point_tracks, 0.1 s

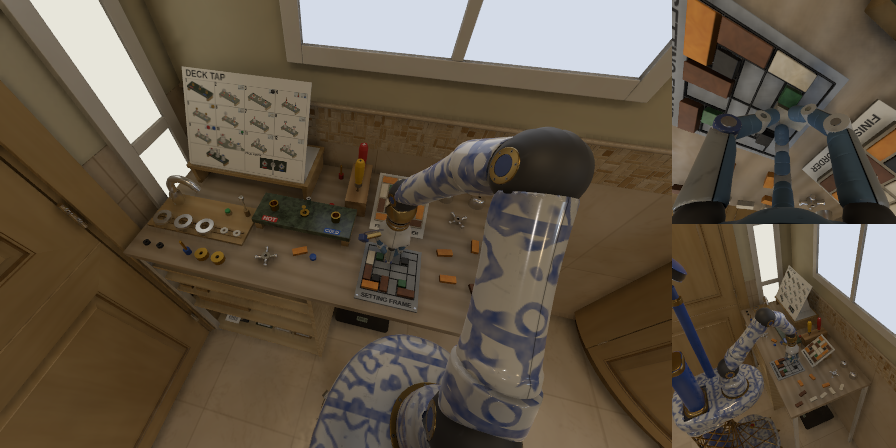R 158 87 834, 1 60 80, 25 -77 58, 14, tips 0 -14 145, 15 6 146, -14 5 146. Base. Camera 752, 0 -60 -80
0: (394.6, 228.5, 0.739)
1: (387.2, 256.9, 0.825)
2: (388.9, 247.5, 0.844)
3: (0.000, -0.014, 0.145)
4: (0.015, 0.006, 0.146)
5: (-0.014, 0.005, 0.146)
base: (0.000, 0.000, 0.000)

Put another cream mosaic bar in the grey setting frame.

0: (394.5, 228.7, 0.739)
1: (387.2, 257.1, 0.825)
2: (388.8, 247.8, 0.845)
3: (0.000, -0.019, 0.146)
4: (0.015, 0.009, 0.145)
5: (-0.014, 0.008, 0.145)
